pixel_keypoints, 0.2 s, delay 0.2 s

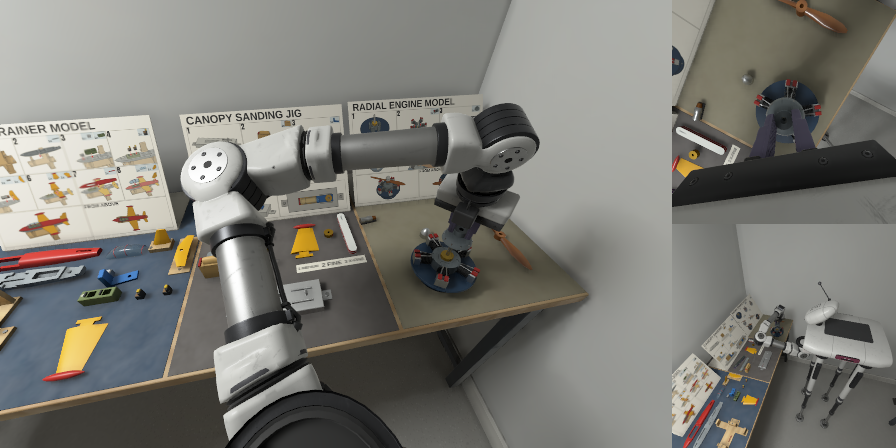R 249 10 499, 20 51 83, 78 43 -46, 22. Base. Head -11 43. Camera 498, 0 -73 -68

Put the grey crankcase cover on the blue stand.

R638451504617503493627510513 B500500500
